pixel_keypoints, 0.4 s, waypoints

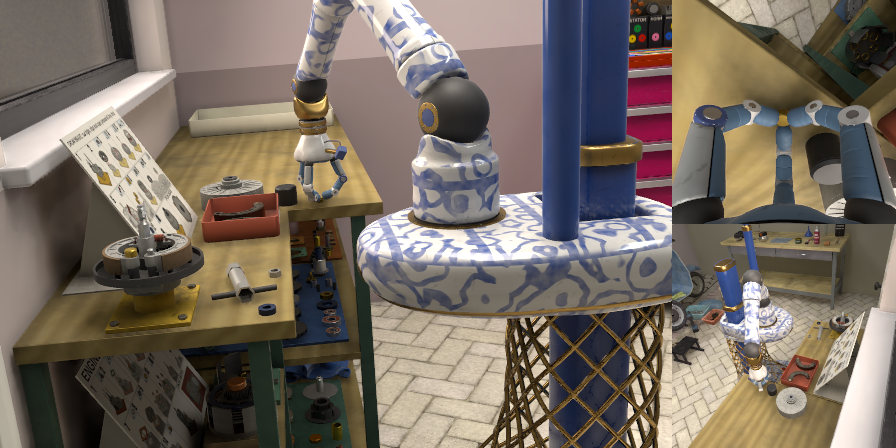R -37 -53 1701, 8 96 28, -98 12 -13, 11, tips 0 -14 132, 11 6 132, -12 7 132. Camera 1225, -7 -96 -28

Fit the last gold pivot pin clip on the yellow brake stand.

R478380499486460499477462500t500504498i496497497m505497497
